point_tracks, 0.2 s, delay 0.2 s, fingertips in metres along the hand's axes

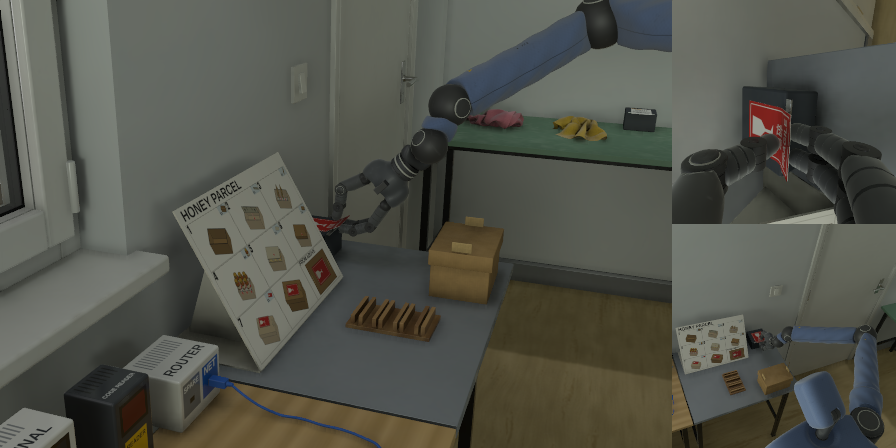R 18 -12 1719, -67 57 46, 66 76 2, 9, tips 0 -16 177, 15 14 178, -15 16 178. Base. Camera 661, 2 -94 -33
0: (380.4, 185.7, 1.664)
1: (338.8, 212.8, 1.719)
2: (347.1, 222.4, 1.719)
3 thumb: (0.000, -0.016, 0.177)
4 index: (0.015, 0.014, 0.178)
5 middle: (-0.015, 0.016, 0.178)
base: (0.000, 0.000, 0.000)

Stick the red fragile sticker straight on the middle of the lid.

0: (381.2, 184.7, 1.662)
1: (340.8, 213.4, 1.718)
2: (346.7, 220.1, 1.718)
3 thumb: (0.000, -0.009, 0.176)
4 index: (0.015, 0.007, 0.178)
5 middle: (-0.015, 0.008, 0.178)
